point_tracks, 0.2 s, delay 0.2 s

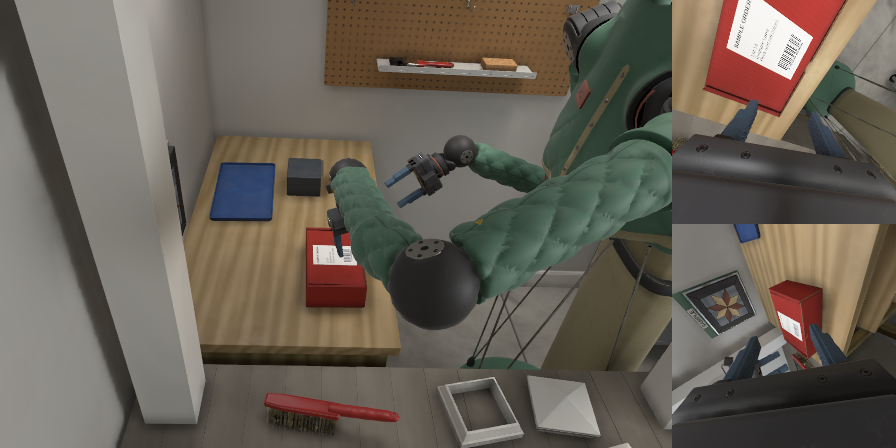R 165 -84 1433, -83 55 6, 48 67 57, 70. L 48 56 1272, 10 75 66, 95 -27 17, 70. Base. Camera 1771, 6 -78 -62
0: (431.7, 168.2, 1.426)
1: (388.1, 180.8, 1.407)
2: (401.5, 203.6, 1.458)
10: (350.9, 208.2, 1.193)
11: (371.9, 240.6, 1.280)
12: (337.4, 250.9, 1.264)
base: (0.000, 0.000, 0.000)

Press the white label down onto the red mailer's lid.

0: (431.0, 168.8, 1.424)
1: (387.2, 181.3, 1.406)
2: (400.7, 204.1, 1.457)
10: (350.9, 209.6, 1.173)
11: (372.7, 242.2, 1.259)
12: (337.7, 253.1, 1.245)
